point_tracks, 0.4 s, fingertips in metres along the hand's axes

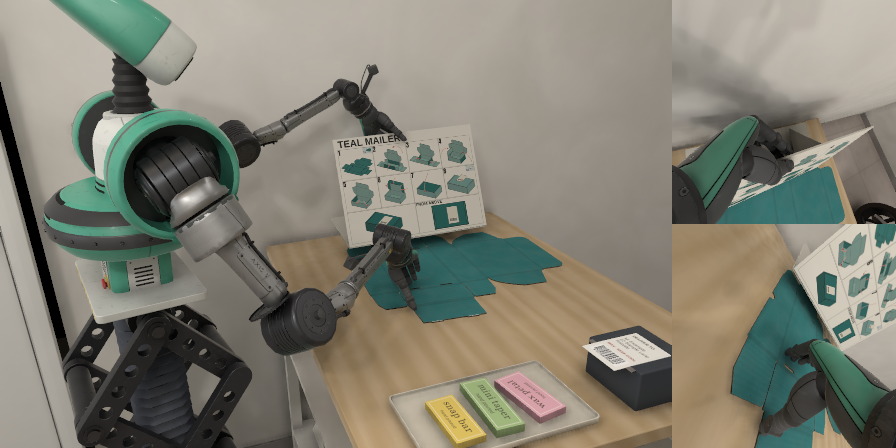R 172 163 1295, 40 85 35, -7 -36 93, 96, tips 16 -12 122, 21 108 123, 4 106 126, -13 107 121, -28 104 102. L 187 -244 1564, 83 56 -3, 9 -19 -98, 0, tips 15 -38 124, 23 -50 125, 4 -51 123, -12 -51 122, -27 -49 109. Base. Camera 624, -5 -94 -35
0: (389.1, 249.8, 1.253)
1: (412.5, 304.0, 1.241)
2: (403.0, 280.7, 1.349)
3 thumb: (0.016, -0.012, 0.122)
4 index: (0.021, 0.108, 0.123)
5 middle: (0.004, 0.106, 0.126)
6 ring: (-0.013, 0.107, 0.121)
7 little: (-0.028, 0.104, 0.102)
10: (365.6, 114.5, 1.568)
11: (401.3, 136.5, 1.554)
12: (399.9, 138.8, 1.573)
13 thumb: (0.015, -0.038, 0.124)
14 index: (0.023, -0.050, 0.125)
15 middle: (0.004, -0.051, 0.123)
16 ring: (-0.012, -0.051, 0.122)
17 little: (-0.027, -0.049, 0.109)
base: (0.000, 0.000, 0.000)

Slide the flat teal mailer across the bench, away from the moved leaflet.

0: (389.3, 252.2, 1.253)
1: (412.5, 306.4, 1.243)
2: (402.8, 282.6, 1.351)
3 thumb: (0.019, -0.009, 0.123)
4 index: (0.022, 0.112, 0.121)
5 middle: (0.004, 0.107, 0.126)
6 ring: (-0.013, 0.106, 0.121)
7 little: (-0.028, 0.105, 0.102)
10: (365.8, 114.5, 1.568)
11: (401.5, 136.4, 1.554)
12: (400.1, 138.8, 1.574)
13 thumb: (0.019, -0.067, 0.110)
14 index: (0.020, -0.037, 0.119)
15 middle: (0.005, -0.046, 0.120)
16 ring: (-0.012, -0.048, 0.120)
17 little: (-0.027, -0.048, 0.108)
